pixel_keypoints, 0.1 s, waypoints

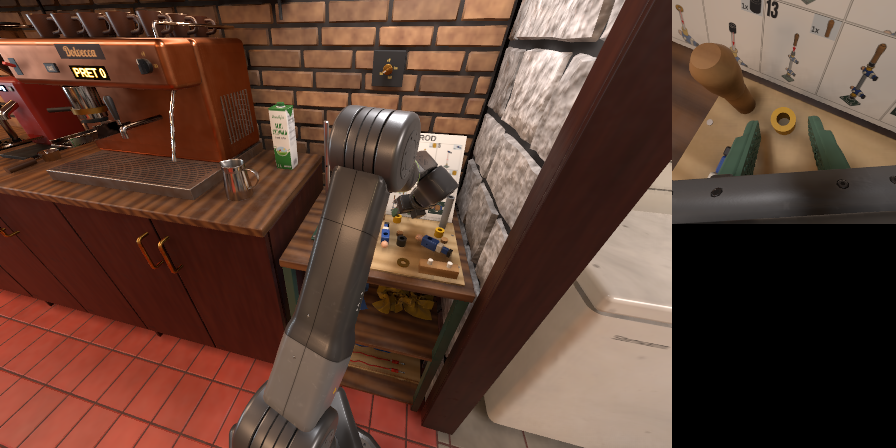R 224 -40 871, -17 26 95, 97 -15 21, 45. Base. Camera 530, 0 -81 -59

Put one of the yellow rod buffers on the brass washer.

R577470533553489529570485528 B500500500
